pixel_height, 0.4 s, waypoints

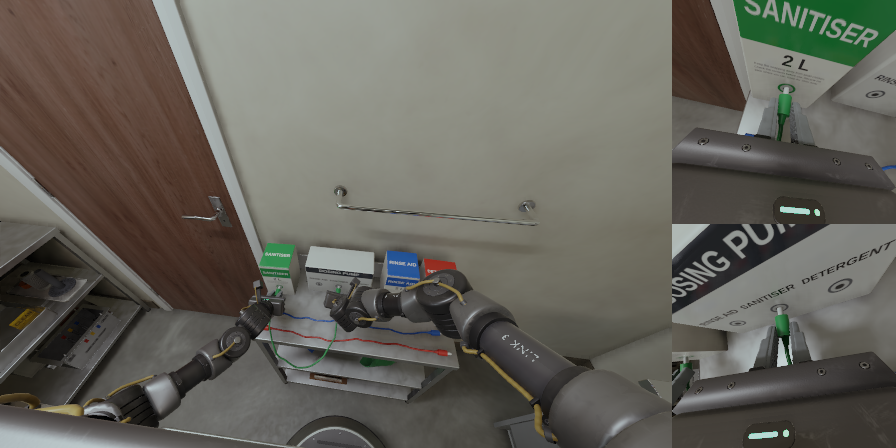R 8 811 440, -10 72 68, 96 26 -13, 17. L -223 810 442, 8 64 77, 100 0 -10, 17. Base. Camera 878, 0 70 71, 100 0 0

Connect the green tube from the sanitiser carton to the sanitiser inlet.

R338291067500500500483 L277291068500500500483 B500500500
